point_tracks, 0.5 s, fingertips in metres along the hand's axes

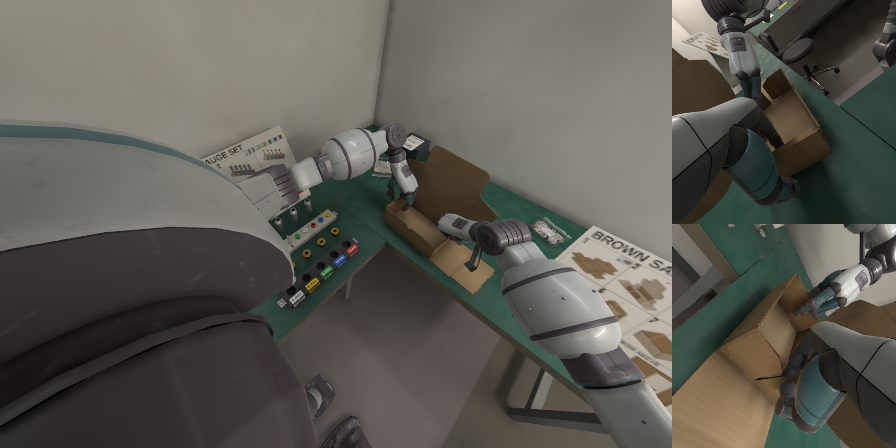R 411 43 805, 38 31 87, -60 -64 49, 0, tips 23 47 133, 28 65 135, 9 56 79. L 248 -88 894, 1 58 81, -63 -63 46, 28, tips 21 -24 153, 22 -92 155, 9 -52 89. Base. Camera 1515, 0 -61 -79
0: (452.0, 224.8, 0.700)
1: (451.8, 236.7, 0.800)
2: (447.1, 233.0, 0.810)
3 thumb: (0.023, 0.047, 0.133)
4 index: (0.028, 0.065, 0.135)
5 middle: (0.009, 0.056, 0.079)
10: (404.4, 178.7, 0.796)
11: (392.7, 197.6, 0.905)
12: (401.8, 204.6, 0.883)
13 thumb: (0.021, -0.024, 0.153)
14 index: (0.022, -0.092, 0.155)
15 middle: (0.009, -0.052, 0.089)
base: (0.000, 0.000, 0.000)

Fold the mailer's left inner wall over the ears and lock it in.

0: (451.5, 224.4, 0.704)
1: (451.5, 236.5, 0.803)
2: (446.6, 232.7, 0.813)
3 thumb: (0.023, 0.048, 0.133)
4 index: (0.028, 0.064, 0.135)
5 middle: (0.009, 0.055, 0.079)
10: (404.0, 182.5, 0.810)
11: (390.9, 200.4, 0.918)
12: (400.7, 208.3, 0.895)
15 middle: (0.007, -0.064, 0.113)
base: (0.000, 0.000, -0.001)
